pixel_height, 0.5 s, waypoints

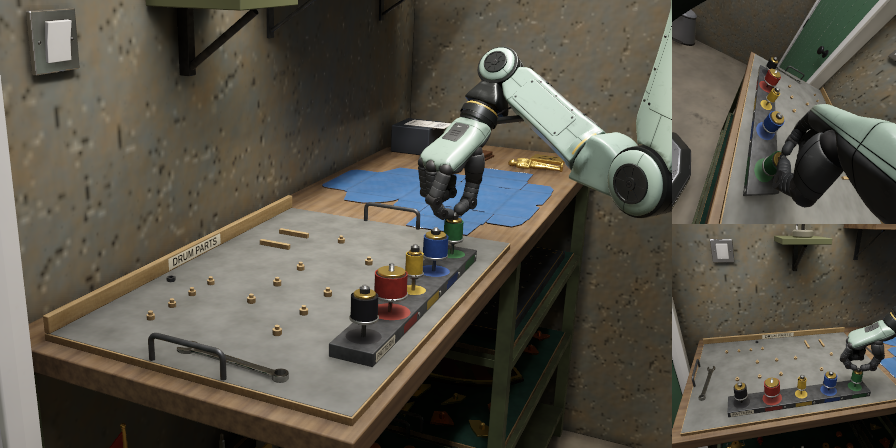R 201 419 1320, 0 100 0, -79 0 -61, 0, tips 22 43 129, 24 69 131, 8 54 79, -14 50 70. Base. Camera 514, 0 31 95, 100 -1 0

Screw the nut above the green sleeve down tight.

R452217095500522500500t502512494i503487493m500500498r500501498 B500500500
